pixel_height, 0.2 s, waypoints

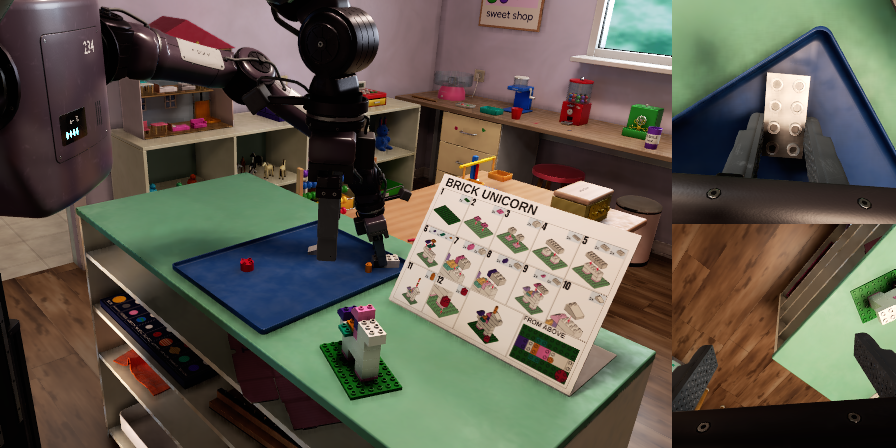R 5 267 630, 0 100 0, 4 0 100, 110. L 138 619 1291, 25 97 2, 11 0 -99, 30. Base. Camera 644, 2 38 92, 100 -5 0

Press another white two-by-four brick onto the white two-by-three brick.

R329227378500500500500 L379254031500500500470 B500500500
